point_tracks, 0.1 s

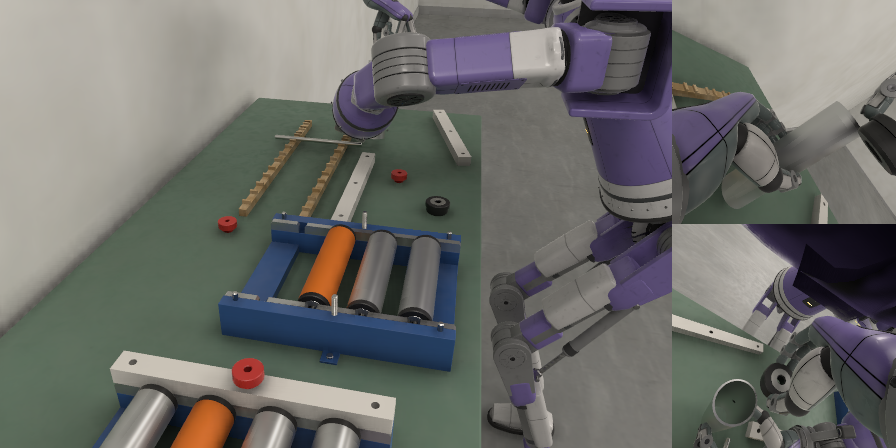R 125 -379 1262, -5 92 38, 92 19 -34, 40, tips 16 19 124, 24 74 125, 6 74 125, -10 42 57. L 93 -295 1342, 67 -23 71, 74 27 -61, 42, tips 15 -18 125, 21 -75 125, 4 -75 125, -13 -75 121. Base. Camera 1345, 1 -86 -51
0: (396.2, -4.7, 1.216)
1: (378.4, 52.0, 1.272)
2: (404.2, 54.4, 1.252)
3: (0.016, 0.019, 0.124)
4: (0.024, 0.074, 0.125)
5: (0.006, 0.074, 0.125)
6: (-0.010, 0.042, 0.057)
10: (340.7, 102.9, 1.257)
11: (384.4, 100.5, 1.323)
12: (364.0, 97.1, 1.361)
13: (0.015, -0.018, 0.125)
14: (0.021, -0.075, 0.125)
15: (0.004, -0.075, 0.125)
16: (-0.013, -0.075, 0.121)
base: (0.000, 0.000, 0.000)

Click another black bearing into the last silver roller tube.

0: (388.4, -11.7, 1.234)
1: (374.4, 45.0, 1.284)
2: (394.0, 46.4, 1.273)
3: (0.016, 0.039, 0.120)
4: (0.023, 0.064, 0.123)
5: (0.006, 0.064, 0.122)
10: (341.0, 110.1, 1.267)
11: (382.1, 106.7, 1.337)
12: (366.7, 104.0, 1.365)
13: (0.016, -0.042, 0.119)
14: (0.021, -0.061, 0.122)
15: (0.004, -0.067, 0.123)
16: (-0.012, -0.071, 0.122)
